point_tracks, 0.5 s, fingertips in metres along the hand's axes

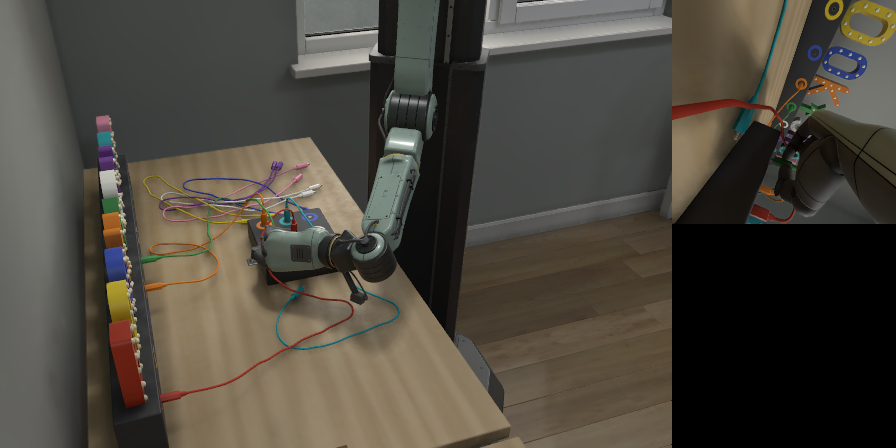R -122 38 1373, -32 -25 92, -95 13 -29, 0, tips 20 45 128, 24 71 131, 8 54 76, -13 52 67. Base. Camera 840, -1 -85 -53
0: (290.4, 258.7, 1.263)
1: (280.3, 240.7, 1.375)
2: (270.7, 242.0, 1.370)
3 thumb: (0.020, 0.045, 0.128)
4 index: (0.024, 0.071, 0.131)
5 middle: (0.008, 0.054, 0.076)
6 ring: (-0.013, 0.052, 0.067)
base: (0.000, 0.000, 0.000)

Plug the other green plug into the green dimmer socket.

0: (290.9, 262.2, 1.269)
1: (280.8, 243.7, 1.382)
2: (271.3, 245.1, 1.376)
3 thumb: (0.025, 0.063, 0.118)
4 index: (0.028, 0.053, 0.121)
5 middle: (0.008, 0.054, 0.075)
